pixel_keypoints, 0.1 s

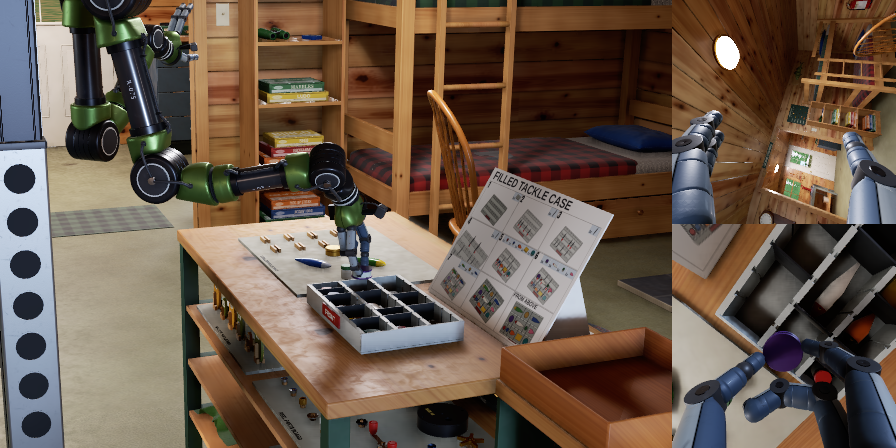R 47 86 2137, 16 97 20, -41 25 -88, 15, tips 0 -29 146, 12 27 147, -12 -22 98. L -410 -537 2880, 35 -51 78, 9 85 51, 126, tips 0 75 145, 12 -74 147, -12 -74 147. Base. Camera 718, 1 -97 -26

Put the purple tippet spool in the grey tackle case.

R512483494523564491518569496t500503500i500495499m500500500 L334238500358250500350177500i500500500m500500500 B500500500
